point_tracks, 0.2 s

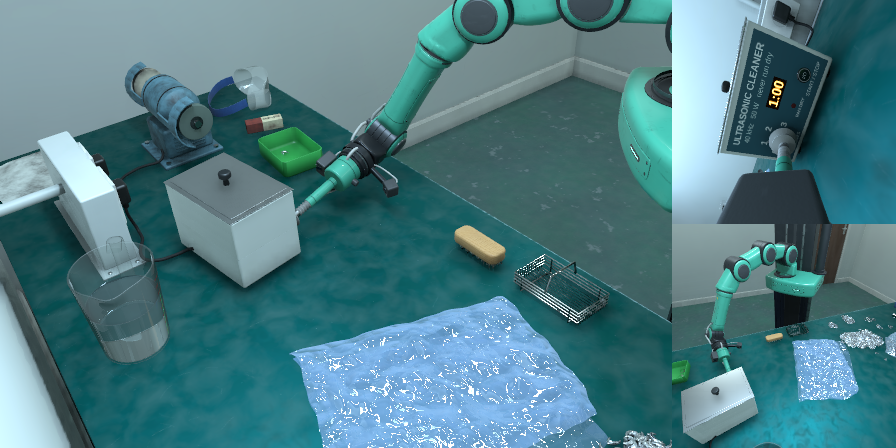R -91 2 1137, -68 62 -39, -4 50 86, 40. Camera 704, -8 -81 -59
0: (329.8, 182.8, 1.184)
1: (282.6, 215.1, 1.111)
2: (283.5, 232.3, 1.163)

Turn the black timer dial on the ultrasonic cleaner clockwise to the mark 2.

0: (327.0, 184.4, 1.181)
1: (279.3, 217.1, 1.108)
2: (280.9, 234.6, 1.160)
